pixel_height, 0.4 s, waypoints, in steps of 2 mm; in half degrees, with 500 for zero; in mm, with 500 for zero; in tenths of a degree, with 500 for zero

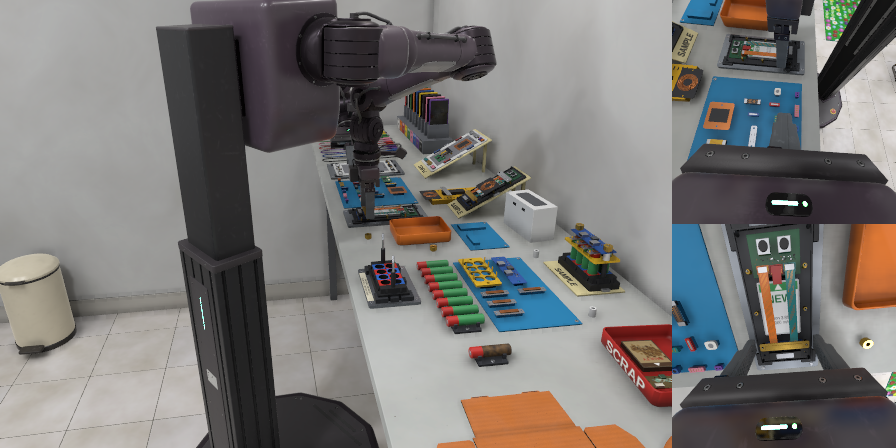R 64 511 1312, 0 100 0, 10 0 -100, 82. L 32 458 1506, 7 73 -68, -99 0 -10, 0. Base. Camera 1391, -1 39 92, 100 3 0

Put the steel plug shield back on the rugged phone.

R369200448 L352165467 B500500500
